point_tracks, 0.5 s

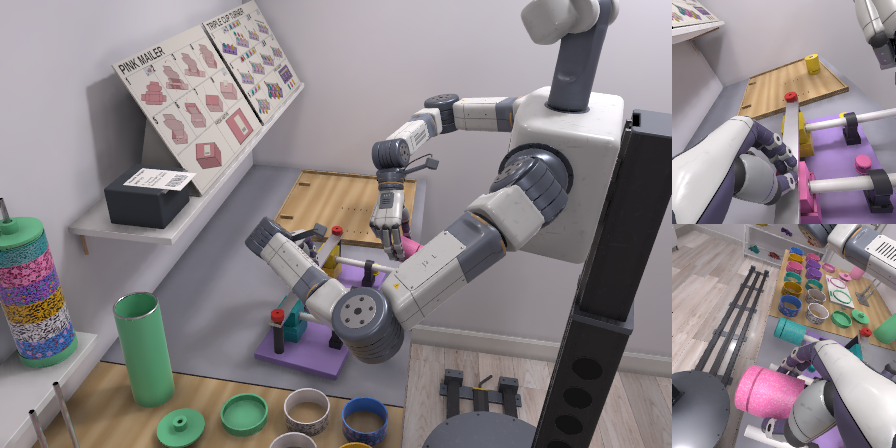R 156 57 1286, 29 86 42, -40 51 -76, 51, tips 16 12 125, 24 78 125, 6 78 125, -10 43 56, -22 42 51. L -58 100 1298, 32 72 61, -1 65 -76, 3, tips 16 -38 124, 24 -56 126, 7 -56 125, -10 -41 66, -21 -39 59. Base. Camera 861, 1 -87 -50
0: (389.1, 202.4, 1.236)
1: (406.5, 239.2, 1.313)
2: (397.1, 255.7, 1.259)
3: (0.016, 0.012, 0.125)
4: (0.024, 0.078, 0.125)
5: (0.006, 0.078, 0.125)
6: (-0.010, 0.043, 0.056)
7: (-0.022, 0.042, 0.051)
10: (291.5, 229.0, 1.225)
11: (310.3, 268.9, 1.290)
12: (310.7, 261.9, 1.307)
13: (0.016, -0.038, 0.124)
14: (0.024, -0.056, 0.126)
15: (0.007, -0.056, 0.125)
16: (-0.010, -0.041, 0.066)
17: (-0.021, -0.039, 0.059)
base: (0.000, 0.000, 0.000)

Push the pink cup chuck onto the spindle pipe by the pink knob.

0: (397.1, 246.1, 1.190)
1: (422.9, 283.4, 1.248)
2: (417.8, 297.8, 1.203)
3: (0.018, 0.042, 0.118)
4: (0.023, 0.063, 0.123)
5: (0.006, 0.063, 0.121)
6: (-0.011, 0.044, 0.055)
7: (-0.021, 0.042, 0.051)
10: (291.6, 235.9, 1.233)
11: (310.6, 277.9, 1.290)
12: (311.3, 266.3, 1.320)
13: (0.008, -0.024, 0.126)
15: (0.006, -0.060, 0.127)
